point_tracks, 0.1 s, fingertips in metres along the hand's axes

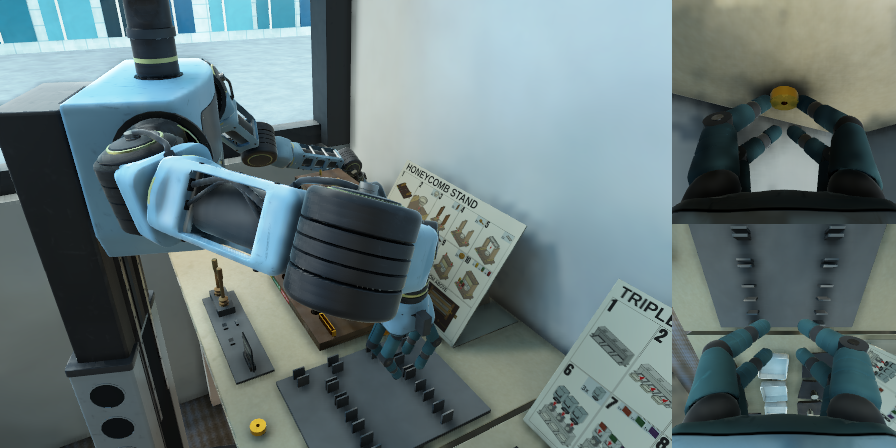R 107 219 758, 1 88 48, 89 -22 40, 28, tips 19 -22 131, 19 22 131, -19 22 131, -19 -22 131. L 96 -58 1551, 28 56 78, -84 -26 48, 23, tips 19 19 131, 19 -19 131, -19 -10 128, -19 11 128. Base. Camera 717, 0 -88 -48
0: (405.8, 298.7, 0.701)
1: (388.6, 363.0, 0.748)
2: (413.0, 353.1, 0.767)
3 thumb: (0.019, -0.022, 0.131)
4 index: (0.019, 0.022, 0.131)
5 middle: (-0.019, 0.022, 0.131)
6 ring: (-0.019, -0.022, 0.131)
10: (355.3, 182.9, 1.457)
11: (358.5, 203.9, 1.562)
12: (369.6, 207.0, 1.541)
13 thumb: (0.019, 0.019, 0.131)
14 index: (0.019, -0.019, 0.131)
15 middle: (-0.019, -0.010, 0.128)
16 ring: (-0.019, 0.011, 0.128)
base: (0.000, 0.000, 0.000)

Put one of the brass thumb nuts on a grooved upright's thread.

0: (406.0, 298.7, 0.701)
1: (388.7, 362.9, 0.749)
2: (413.1, 353.0, 0.768)
6 ring: (-0.019, -0.021, 0.131)
10: (354.4, 178.1, 1.447)
11: (360.1, 200.1, 1.547)
12: (367.3, 202.2, 1.533)
13 thumb: (0.019, 0.014, 0.130)
14 index: (0.019, -0.009, 0.128)
16 ring: (-0.019, 0.012, 0.128)
